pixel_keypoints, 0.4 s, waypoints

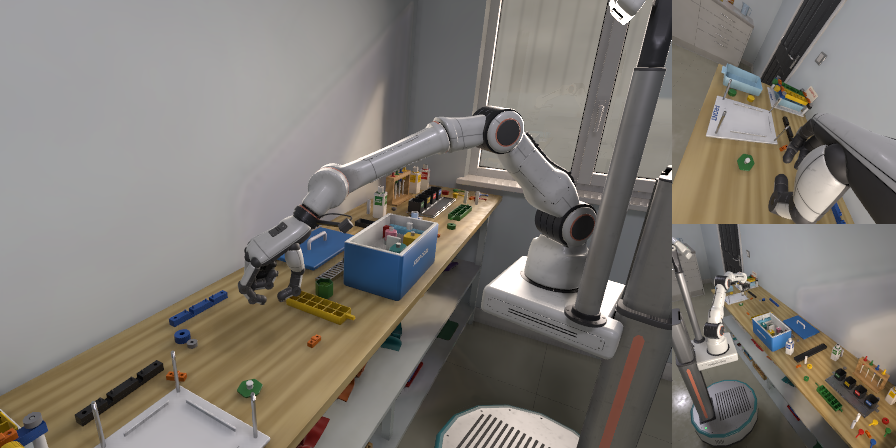R -144 174 924, -9 94 32, -89 7 -45, 10, tips 25 44 155, 25 89 157, 9 62 106, -14 58 94, -30 55 84. Base. Camera 666, 2 -94 -35

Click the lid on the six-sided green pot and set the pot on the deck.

R437541500443613502427617498t500500500i500499500m500500500r500500499l500500500 B491548501
